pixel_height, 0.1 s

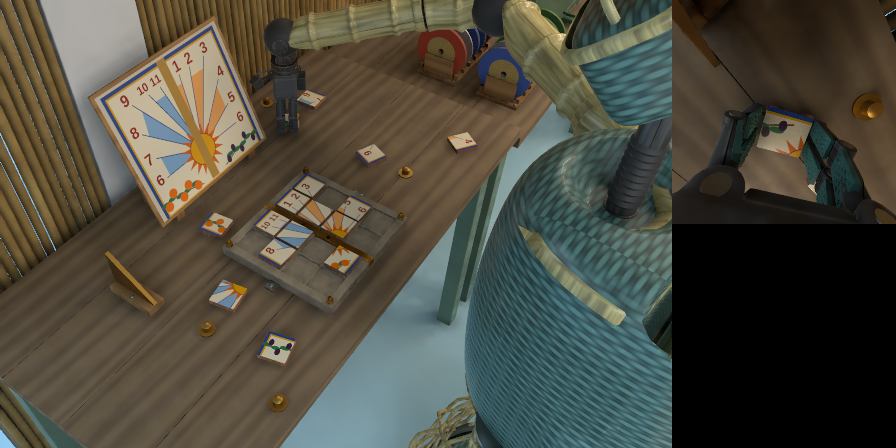R -119 1073 1337, 0 100 0, -4 0 100, 63. Base. Camera 1095, 0 74 67, 100 0 0

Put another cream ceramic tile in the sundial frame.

R287117020500500500496 B500500500
